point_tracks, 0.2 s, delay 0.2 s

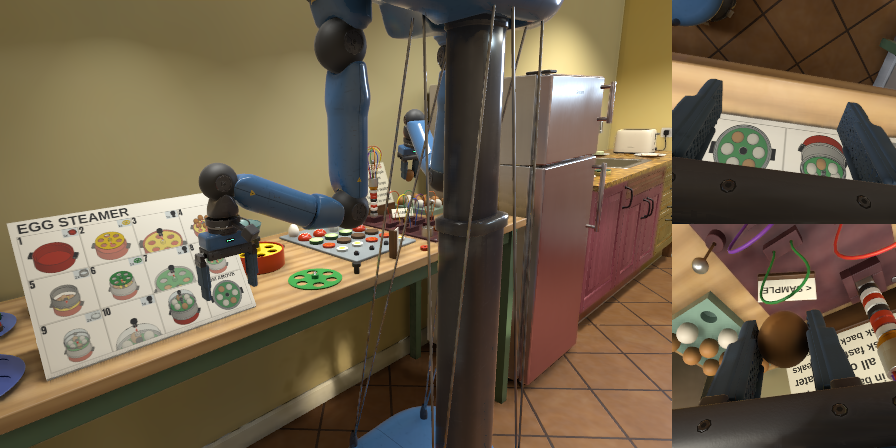R 291 -196 1667, 0 86 51, -94 17 -29, 37. L -224 132 887, 4 97 25, -78 19 -60, 94. Base. Camera 446, -5 -97 -25
0: (410.8, 145.0, 1.606)
1: (414.5, 172.7, 1.675)
2: (401.7, 174.7, 1.659)
10: (223.2, 230.9, 0.857)
11: (203.3, 293.2, 0.853)
12: (253.3, 278.3, 0.921)
base: (0.000, 0.000, 0.000)

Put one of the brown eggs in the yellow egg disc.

0: (396.8, 148.1, 1.536)
1: (397.9, 177.1, 1.609)
2: (386.4, 179.0, 1.585)
10: (223.2, 230.8, 0.858)
11: (203.4, 293.1, 0.853)
12: (253.3, 278.2, 0.922)
